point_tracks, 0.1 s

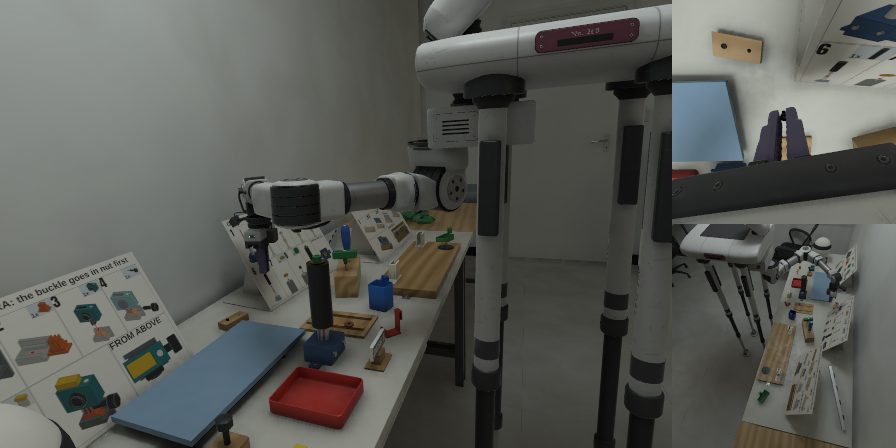R -200 124 1180, 7 97 23, 21 -23 95, 7. Base. Camera 517, -7 -97 -23
0: (258.8, 225.6, 1.153)
1: (261.5, 268.9, 1.167)
2: (265.2, 265.6, 1.193)
base: (0.000, 0.000, 0.000)

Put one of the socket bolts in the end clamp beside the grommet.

0: (278.1, 214.9, 1.166)
1: (281.3, 257.4, 1.184)
2: (284.2, 255.2, 1.203)
